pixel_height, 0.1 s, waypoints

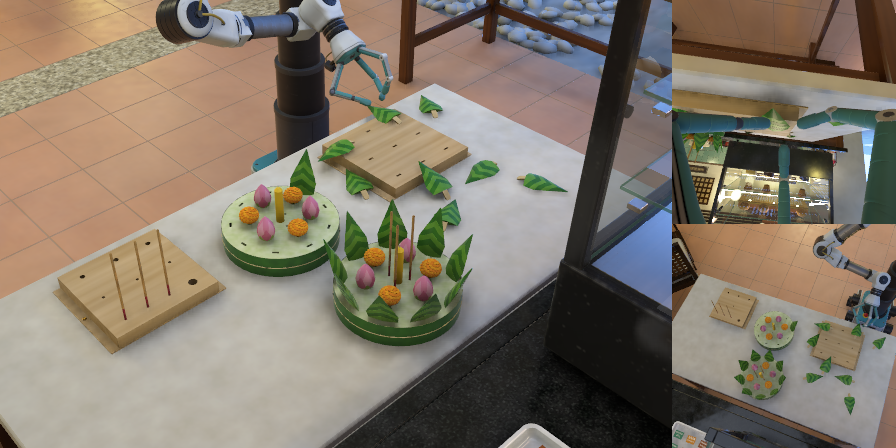R 105 1017 1734, 52 60 -60, 85 -29 44, 40, tips 0 -27 168, 22 13 167, -23 13 168. Base. Camera 1056, -1 62 78, 100 1 0

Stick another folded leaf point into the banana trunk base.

R370108024505503487499t500500500i500500501m500500500 B500500500
